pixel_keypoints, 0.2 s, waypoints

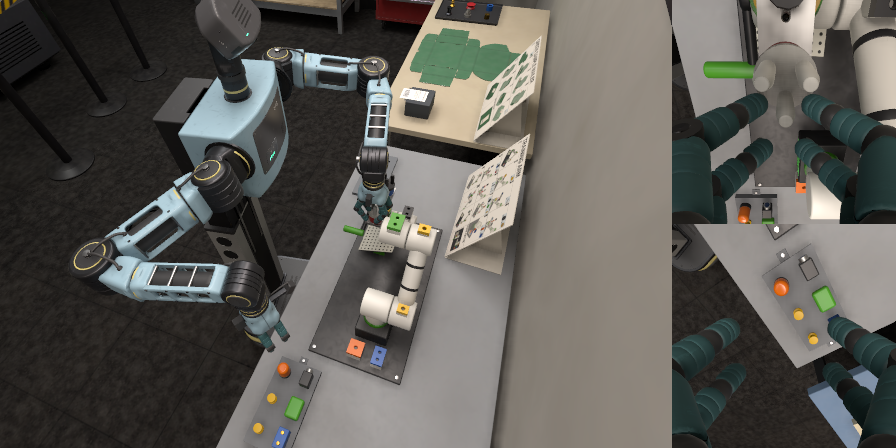R -154 241 860, 6 60 80, 61 61 -50, 58, tips 18 -37 131, 19 37 131, -19 37 131, -19 -37 131. L 110 -30 1126, 7 60 80, 93 26 -27, 22, tips 18 19 131, 19 -19 131, -19 -16 131, -19 16 131. Base. Camera 1896, -6 -60 -80

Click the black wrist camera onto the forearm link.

R420623500424639498440675502t500503500i500498500m500498500r500502500 L536443500542486500529481500t500499500i500500500m500498500r500500500 B500500500
